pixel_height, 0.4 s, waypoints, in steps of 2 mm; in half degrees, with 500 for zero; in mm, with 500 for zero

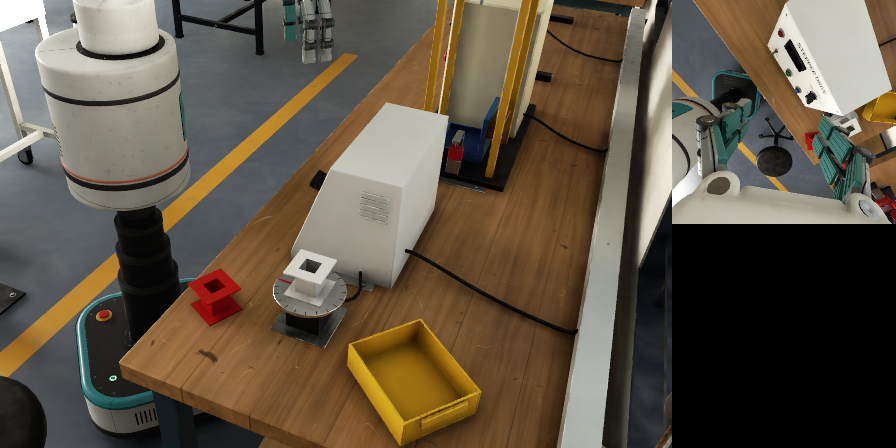R -34 399 1050, 1 100 -1, 34 -1 -94, 95. Camera 1619, 2 60 80, 100 -4 0

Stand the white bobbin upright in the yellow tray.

R309116577497549478491
